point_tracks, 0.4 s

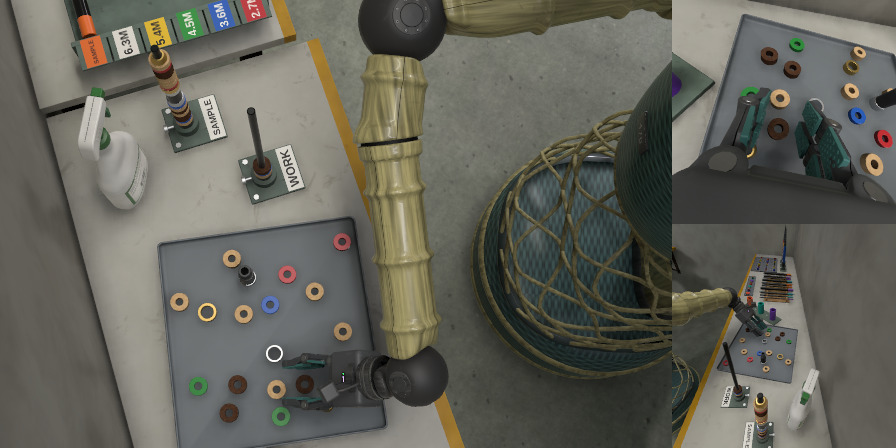R -55 250 1304, -72 18 67, -1 -97 24, 44. Camera 1371, 2 -24 -97
0: (356.8, 378.0, 1.225)
1: (300.2, 402.8, 1.297)
2: (300.1, 361.4, 1.312)

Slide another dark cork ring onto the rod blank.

0: (357.0, 378.7, 1.231)
1: (300.7, 403.5, 1.303)
2: (300.6, 362.2, 1.319)
